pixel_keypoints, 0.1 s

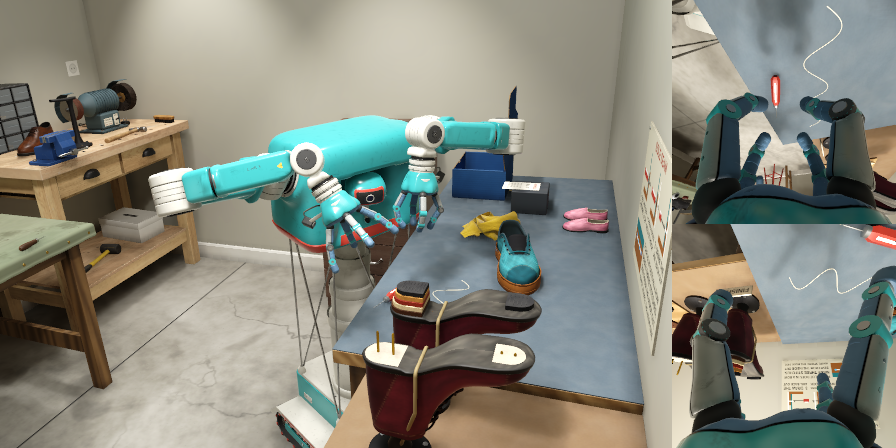R 58 50 1158, 54 84 3, 83 -54 13, 126, tips 0 -72 123, 96 0 109, 0 73 123, -95 0 109. L 191 0 1342, -6 97 22, 100 4 9, 50, tips 0 32 123, 32 0 123, 0 -32 123, -32 0 123. Base. Camera 668, -6 -93 -36

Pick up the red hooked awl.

R496462500499563500555507500t500506500i501500500m500494500r499500499 L582426500591501500566500500t500498499i497500499m500503499r503500499 B500500500
